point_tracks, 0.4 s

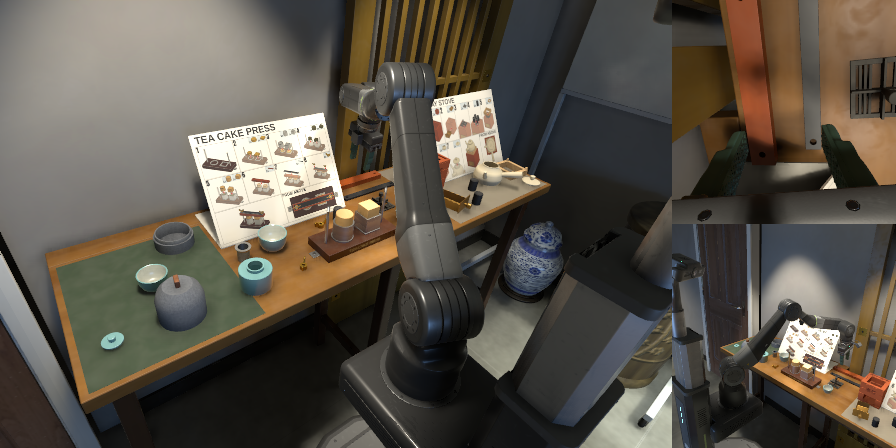R 78 -207 1293, -14 73 67, 58 61 -54, 61. Base. Camera 1472, 7 -82 -56
0: (366.0, 127.2, 1.213)
1: (351.5, 153.5, 1.315)
2: (366.6, 166.4, 1.271)
base: (0.000, 0.000, 0.000)

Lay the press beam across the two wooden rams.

0: (364.5, 122.9, 1.263)
1: (350.2, 149.6, 1.362)
2: (364.8, 161.3, 1.316)
